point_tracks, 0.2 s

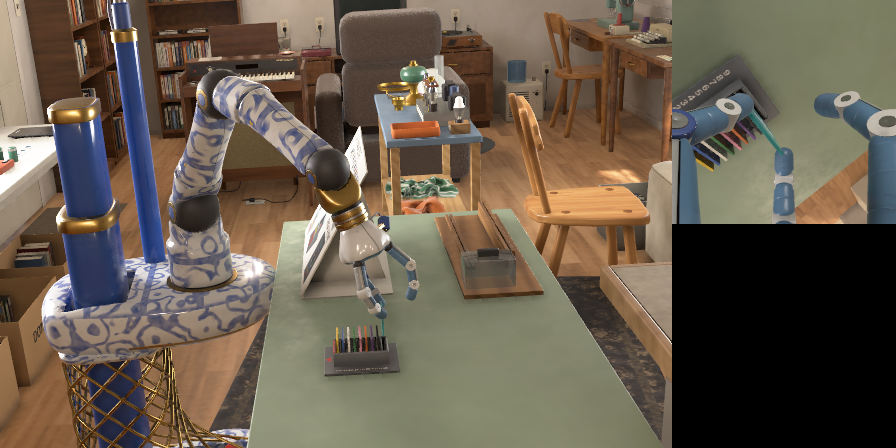R 93 133 1497, 42 89 15, 44 -6 -90, 57, tips 0 -36 147, 31 18 147, -32 18 147. Base. Camera 721, -6 -94 -32
0: (359.7, 238.3, 1.479)
1: (378.0, 299.8, 1.531)
2: (400.0, 300.7, 1.462)
3: (0.000, -0.036, 0.147)
4: (0.031, 0.018, 0.147)
5: (-0.032, 0.018, 0.147)
base: (0.000, 0.000, 0.000)

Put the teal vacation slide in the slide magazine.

0: (360.0, 245.4, 1.483)
1: (378.6, 306.5, 1.534)
2: (400.0, 307.7, 1.467)
3: (0.000, -0.035, 0.147)
4: (0.032, 0.018, 0.147)
5: (-0.030, 0.017, 0.146)
